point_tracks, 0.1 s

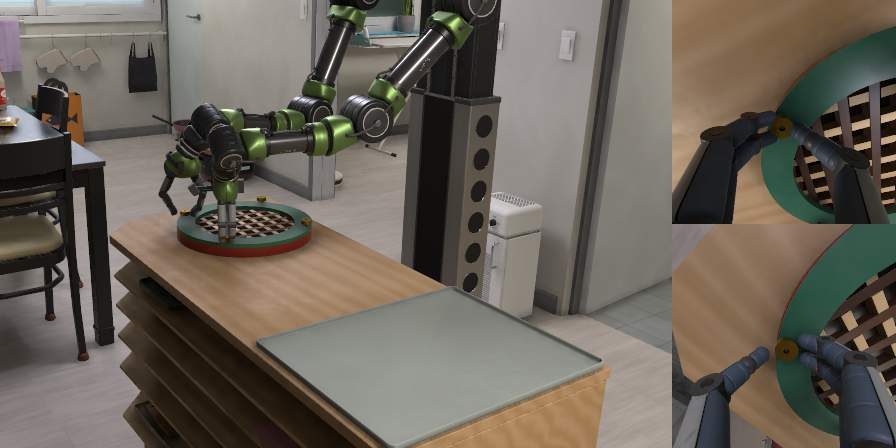R -388 -38 2060, -3 95 31, 100 1 8, 32, tips 0 -25 146, 12 24 147, -12 25 147. L -257 24 1893, -3 95 32, -19 -32 93, 14, tips 0 16 144, 12 -16 146, -12 -13 145. Base. Camera 1527, 3 -95 -32
0: (181.5, 162.4, 2.023)
1: (172.5, 208.2, 2.058)
2: (193.2, 208.3, 2.062)
3: (0.000, -0.025, 0.146)
4: (0.012, 0.024, 0.147)
5: (-0.012, 0.025, 0.147)
10: (224.5, 183.9, 1.854)
11: (224.8, 230.8, 1.909)
12: (225.7, 235.6, 1.877)
13: (0.000, 0.016, 0.144)
14: (0.012, -0.016, 0.146)
15: (-0.012, -0.013, 0.145)
base: (0.000, 0.000, 0.000)

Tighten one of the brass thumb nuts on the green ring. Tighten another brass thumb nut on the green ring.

0: (181.3, 162.5, 2.024)
1: (172.4, 208.2, 2.059)
2: (193.0, 208.4, 2.063)
10: (223.9, 183.0, 1.854)
11: (224.1, 229.9, 1.908)
12: (224.9, 234.9, 1.876)
13: (0.000, 0.018, 0.144)
14: (0.012, -0.018, 0.146)
15: (-0.012, -0.015, 0.146)
